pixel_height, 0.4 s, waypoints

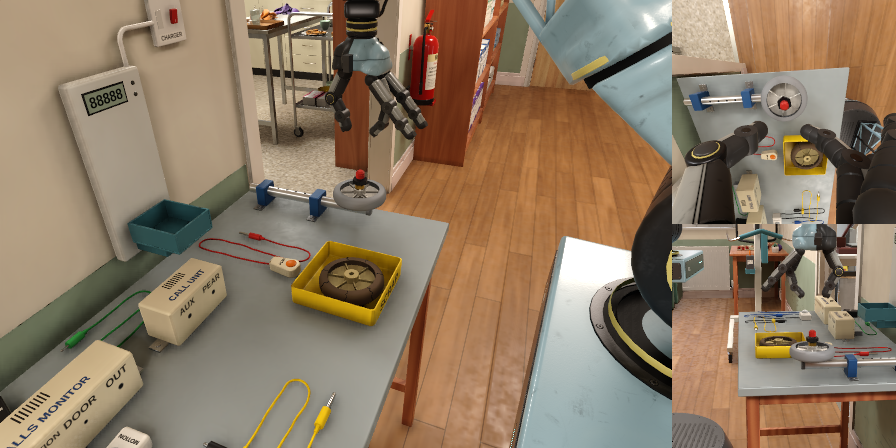R 47 319 910, 0 100 0, 87 0 -49, 44, tips 0 -34 175, 30 125 157, 0 33 178, -30 123 159. Camera 563, -1 53 85, 100 2 0

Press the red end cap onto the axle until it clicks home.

R360118253500500500501t500500500i500499501m500500500r500502498
